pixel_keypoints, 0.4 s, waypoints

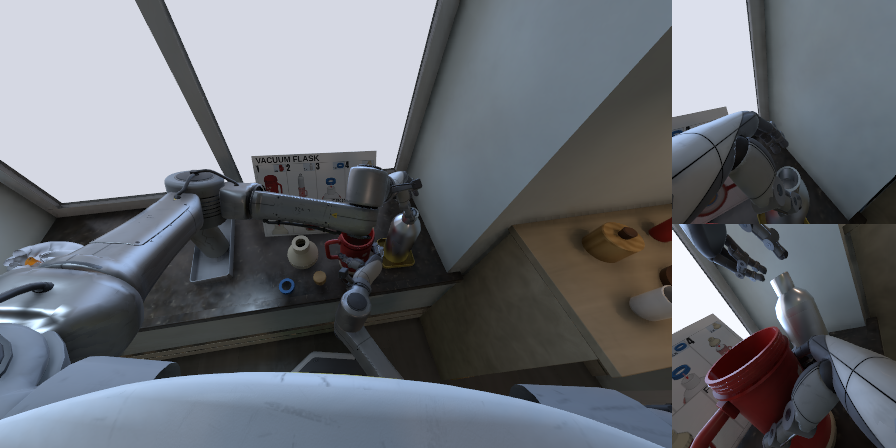R 69 80 769, -35 -42 84, 92 -31 23, 94, tips 9 -6 133, 26 106 136, 7 104 136, -10 103 133. L 210 -54 650, 58 55 60, -16 80 -58, 68, tips 12 -9 134, 26 -93 135, 7 -93 135, -11 -44 71. Base. Head 3 54. Camera 770, 0 -58 -81

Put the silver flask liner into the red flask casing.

R538567500506543502533527498t487539499i500488502m499483499r500496500 L553439543572497544571465534t500493499i500505500m500504500r500500500 B500500500
